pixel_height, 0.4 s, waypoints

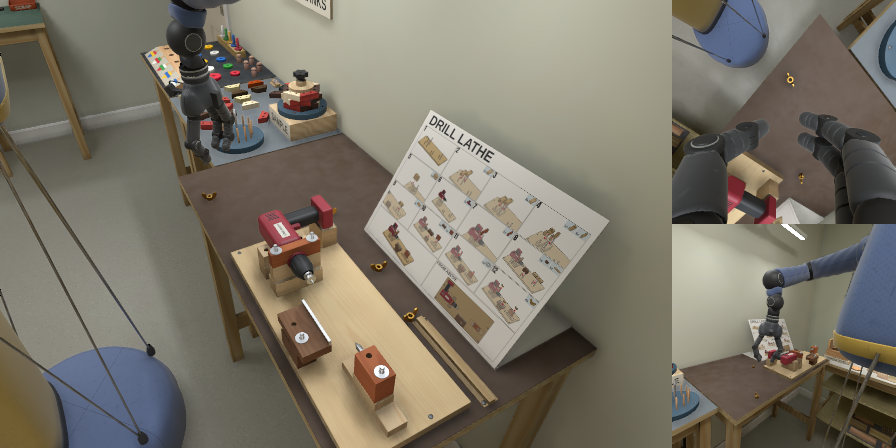R -292 568 993, 3 100 6, 38 -6 92, 38, tips 0 -31 177, 15 29 178, -15 30 178. Base. Camera 749, 0 63 78, 100 0 0

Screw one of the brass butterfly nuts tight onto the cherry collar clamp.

R210153147501510500487t500507500i500494499m500493500
